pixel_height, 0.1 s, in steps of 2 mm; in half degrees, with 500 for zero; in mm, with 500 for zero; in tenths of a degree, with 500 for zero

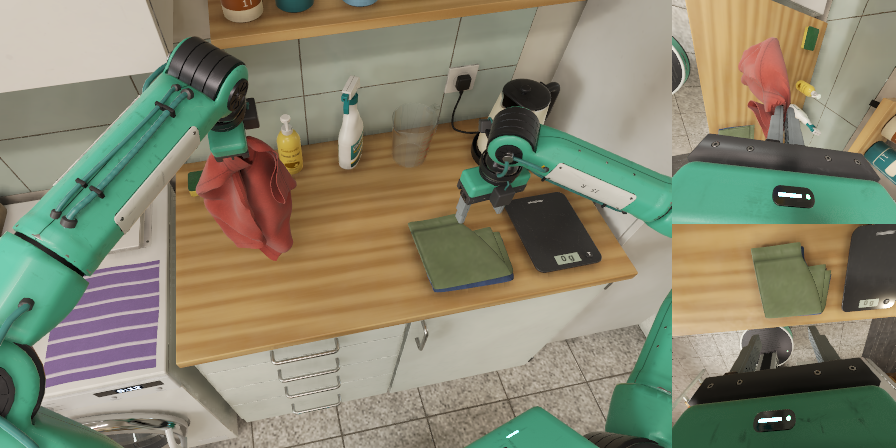R 268 733 525, 0 100 3, 96 0 27, 70. L -170 528 520, -8 91 41, -18 -42 89, 4. Base. Camera 1871, -1 83 56, 100 2 0

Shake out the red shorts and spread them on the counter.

R473213570510499504500 L237140672499496499497
